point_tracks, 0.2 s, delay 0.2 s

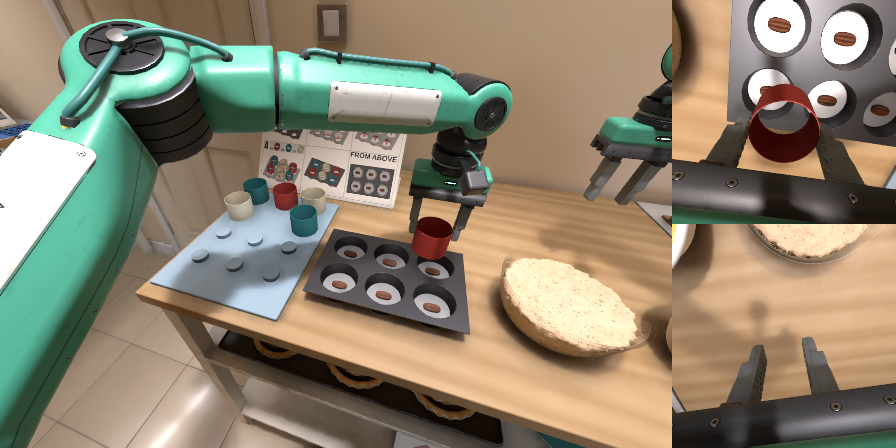R 471 -51 455, 0 79 62, -95 -18 24, 36. L 177 9 475, -1 79 61, -95 -19 23, 62. Base. Head -1 38. Camera 1256, 0 -79 -62
0: (659.6, 122.9, 0.381)
1: (626.5, 196.2, 0.449)
2: (587.8, 191.1, 0.462)
10: (451.2, 166.8, 0.401)
11: (409.6, 223.7, 0.484)
12: (457.1, 232.5, 0.465)
base: (0.000, 0.000, 0.000)
head: (-0.021, 0.662)

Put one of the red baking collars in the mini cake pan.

0: (658.7, 123.0, 0.382)
1: (625.9, 196.2, 0.449)
2: (587.2, 191.1, 0.463)
10: (461.0, 184.2, 0.410)
11: (419.4, 237.4, 0.493)
12: (465.2, 246.1, 0.474)
